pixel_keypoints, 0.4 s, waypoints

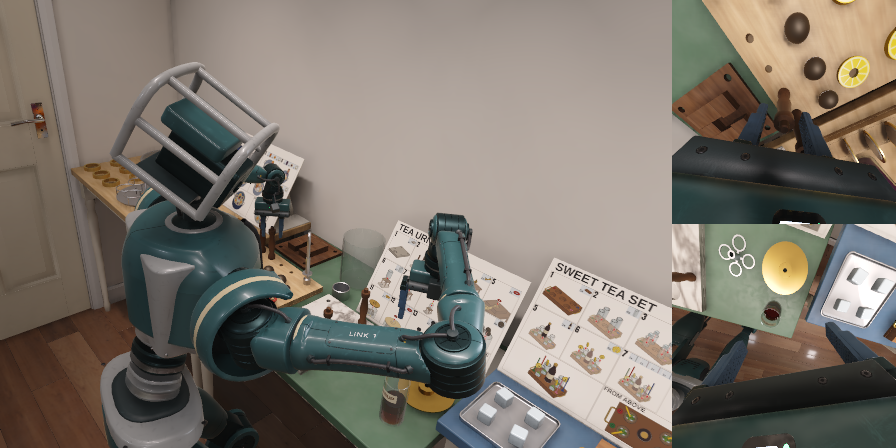R 196 196 1020, -7 89 46, 96 19 -22, 110. L -213 31 1648, -8 89 45, -100 -8 -1, 45. Base. Camera 907, 7 -89 -45

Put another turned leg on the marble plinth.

R603567500562629500624651500 L436463500433512500439512500 B500500500
